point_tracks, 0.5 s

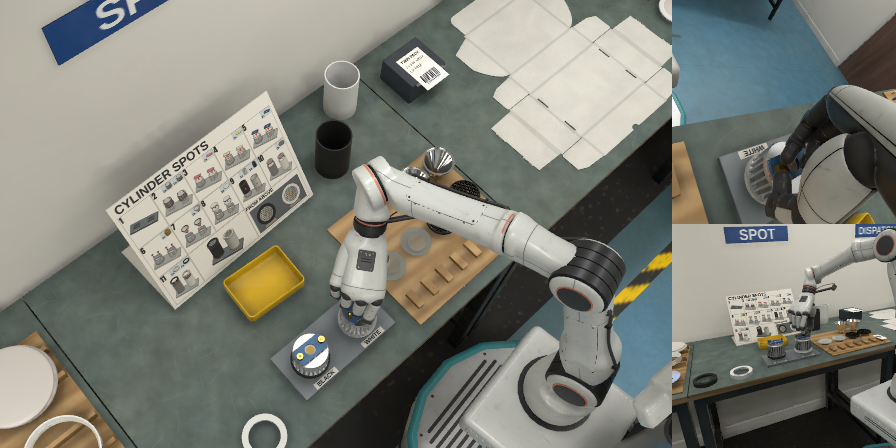R 65 159 1579, -5 45 89, -15 88 -45, 0, tips 24 50 154, 26 81 156, 9 62 104, -14 57 93, -30 55 84. Base. Camera 1566, 4 -45 -89
0: (371.2, 276.7, 1.472)
1: (366.7, 294.1, 1.584)
2: (365.4, 303.0, 1.575)
3: (0.024, 0.050, 0.154)
4: (0.026, 0.081, 0.156)
5: (0.009, 0.062, 0.104)
6: (-0.014, 0.057, 0.093)
7: (-0.030, 0.055, 0.084)
base: (0.000, 0.000, 0.000)

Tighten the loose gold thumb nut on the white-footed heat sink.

0: (371.1, 276.5, 1.472)
1: (366.7, 294.0, 1.584)
2: (365.4, 302.8, 1.575)
3: (0.025, 0.059, 0.151)
4: (0.027, 0.074, 0.153)
5: (0.009, 0.061, 0.095)
6: (-0.014, 0.058, 0.085)
7: (-0.029, 0.057, 0.077)
